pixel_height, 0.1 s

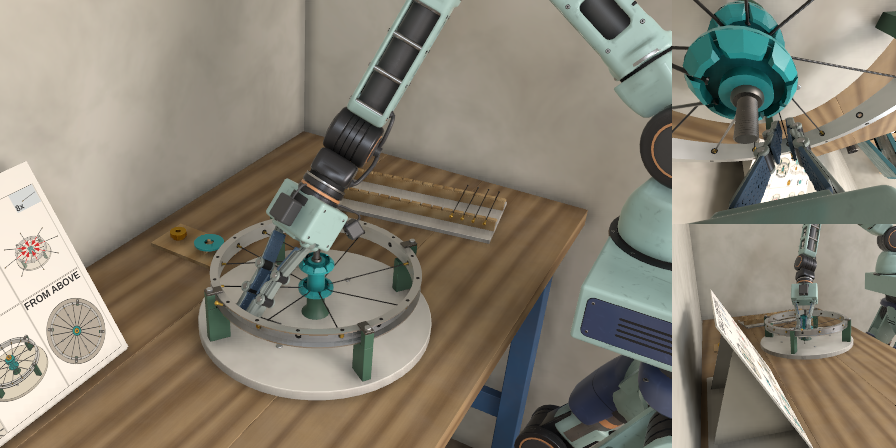R -100 676 896, -50 79 -37, 60 0 -80, 11. Base. Camera 752, 2 51 86, 100 -3 0

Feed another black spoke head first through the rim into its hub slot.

R251304075500500500490 B500500500
